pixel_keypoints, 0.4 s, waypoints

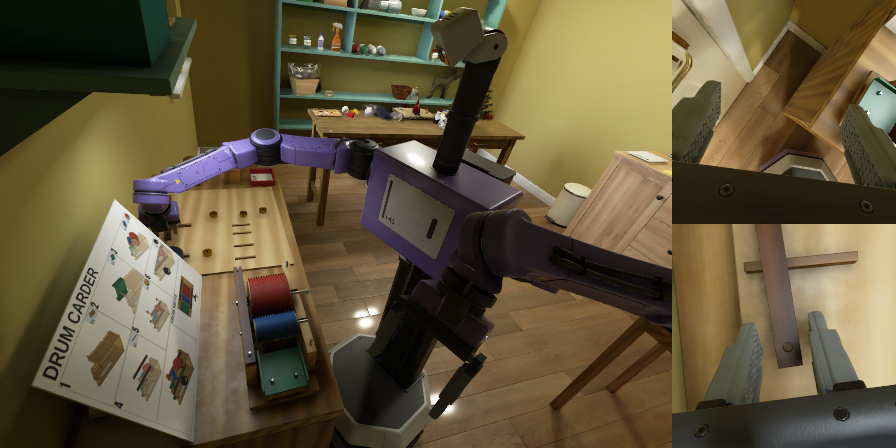R -510 18 984, -26 46 85, 92 -15 37, 38. L 95 201 437, -48 85 21, -66 -51 55, 94. Base. Camera 698, 13 -80 -58

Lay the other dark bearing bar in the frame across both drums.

R324480506320511506341506506 L619615500539678500605775500 B500500500
